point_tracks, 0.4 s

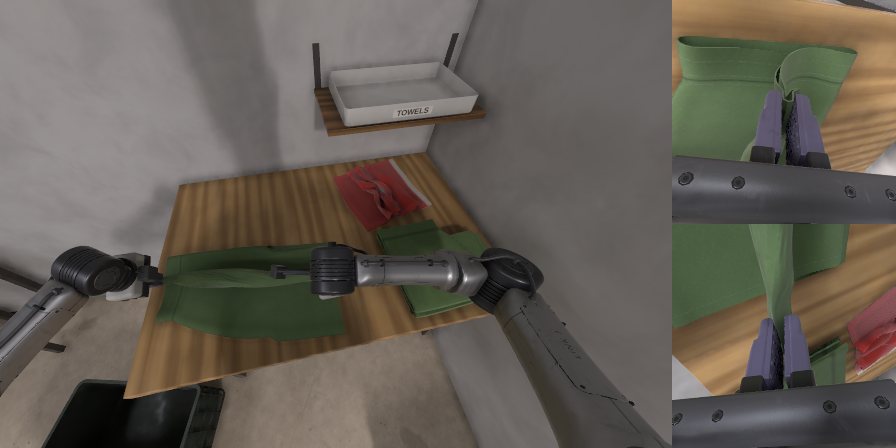R -21 116 564, -8 22 97, -18 -96 21, 6. L -461 142 607, -6 33 94, -19 -93 31, 9. Base. Camera 665, 0 -61 -80
0: (329.3, 271.0, 0.447)
1: (327.2, 278.2, 0.561)
2: (325.2, 266.9, 0.566)
10: (112.8, 273.2, 0.494)
11: (151.5, 273.9, 0.611)
12: (150.9, 285.4, 0.602)
base: (0.000, 0.000, 0.000)

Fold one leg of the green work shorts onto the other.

0: (331.2, 287.8, 0.468)
1: (330.1, 298.5, 0.576)
2: (328.0, 287.0, 0.585)
10: (117.0, 279.4, 0.501)
11: (154.3, 284.0, 0.615)
12: (153.3, 293.9, 0.605)
